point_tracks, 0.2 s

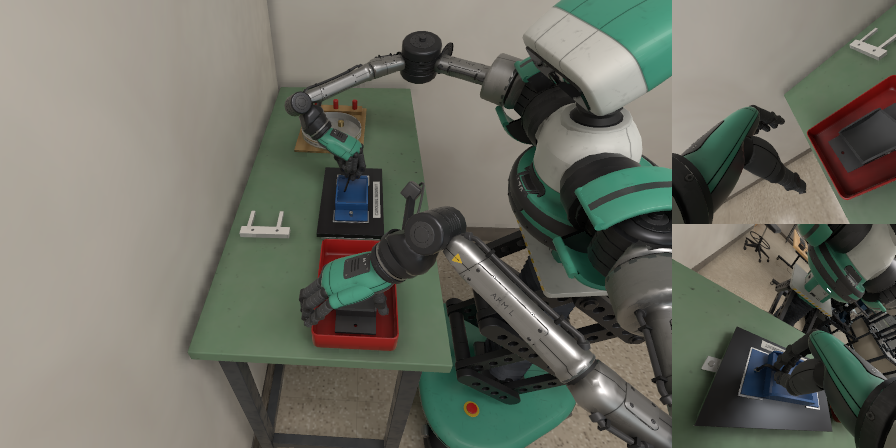R 38 -130 1013, 12 73 67, 95 12 -30, 0, tips 15 39 124, 24 53 126, 6 54 126, -10 43 56, -22 42 51. L 17 129 615, 1 71 70, 100 5 -7, 96, tips 15 10 124, 21 -102 125, 4 -104 125, -12 -104 121, -28 -102 104. Base. Camera 695, -2 -71 -71
0: (345.1, 131.3, 0.932)
1: (346.0, 172.2, 1.016)
2: (353.5, 172.9, 1.010)
3: (0.015, 0.039, 0.124)
4: (0.024, 0.053, 0.126)
5: (0.006, 0.054, 0.126)
6: (-0.010, 0.043, 0.056)
7: (-0.022, 0.042, 0.051)
10: (346.5, 255.7, 0.531)
11: (383.2, 307.7, 0.612)
12: (309.4, 303.3, 0.619)
13: (0.015, 0.010, 0.124)
14: (0.021, -0.102, 0.125)
15: (0.004, -0.104, 0.125)
16: (-0.012, -0.104, 0.121)
17: (-0.028, -0.102, 0.104)
base: (0.000, 0.000, 0.000)

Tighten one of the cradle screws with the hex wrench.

0: (343.4, 130.0, 0.937)
1: (344.3, 171.1, 1.020)
2: (351.0, 172.7, 1.011)
3: (0.019, 0.055, 0.118)
4: (0.022, 0.045, 0.123)
5: (0.006, 0.045, 0.121)
7: (-0.022, 0.042, 0.052)
10: (346.6, 255.3, 0.531)
11: (383.3, 307.4, 0.612)
12: (309.5, 303.0, 0.620)
13: (0.015, 0.011, 0.124)
14: (0.021, -0.103, 0.126)
15: (0.004, -0.103, 0.126)
17: (-0.028, -0.103, 0.103)
